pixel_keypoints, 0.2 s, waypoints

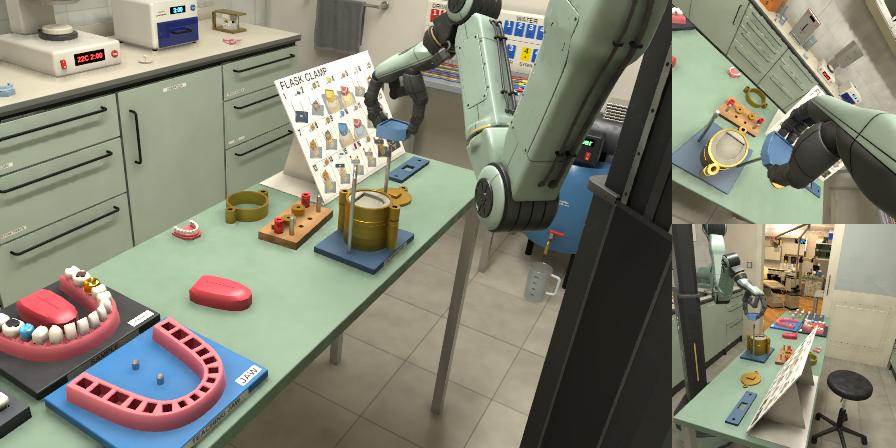R 115 -198 1171, 2 81 58, -85 -30 44, 50, tips 20 21 149, 30 89 150, 8 89 150, -13 52 67. Base. Camera 1489, 6 -88 -48

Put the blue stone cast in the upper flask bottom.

R546279485556374488532364483t501519497i500490499m499491497r500500500
